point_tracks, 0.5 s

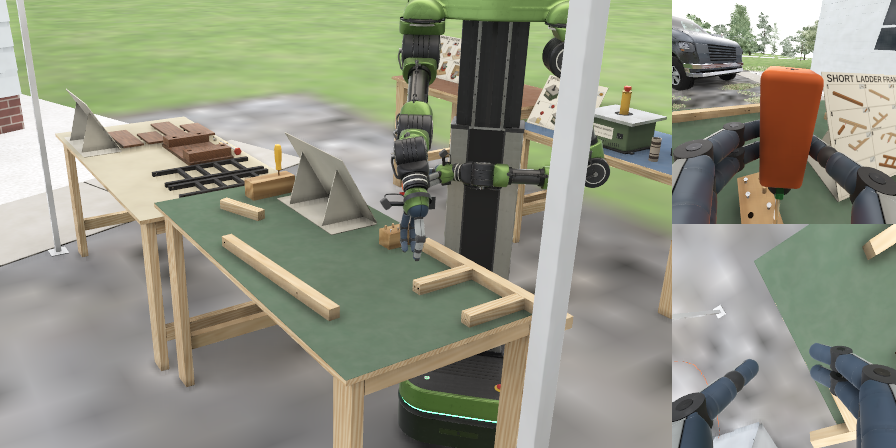R 186 62 1778, -3 97 26, -16 -26 95, 49, tips 0 -34 145, 12 33 147, -12 33 146. L 251 -151 2462, -98 17 -7, -13 -38 92, 35, tips 0 27 145, 12 -26 146, -12 -25 146. Base. Camera 1815, 0 -92 -38
0: (415.1, 200.3, 1.747)
1: (416.0, 253.1, 1.745)
2: (408.4, 244.6, 1.811)
3: (0.000, -0.034, 0.145)
4: (0.012, 0.033, 0.147)
5: (-0.012, 0.033, 0.146)
10: (445.3, 171.9, 2.471)
11: (408.5, 175.0, 2.487)
12: (412.2, 180.3, 2.437)
13: (0.000, 0.027, 0.145)
14: (0.012, -0.026, 0.146)
15: (-0.012, -0.025, 0.146)
base: (0.000, 0.000, 0.000)

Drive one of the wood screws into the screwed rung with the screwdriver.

0: (415.2, 200.1, 1.747)
1: (416.0, 252.9, 1.745)
2: (408.5, 244.5, 1.811)
3: (0.000, -0.034, 0.146)
4: (0.012, 0.033, 0.146)
10: (446.3, 159.6, 2.454)
11: (409.7, 163.5, 2.463)
12: (412.5, 167.2, 2.427)
13: (0.000, -0.009, 0.128)
14: (0.012, 0.003, 0.136)
15: (-0.012, 0.003, 0.134)
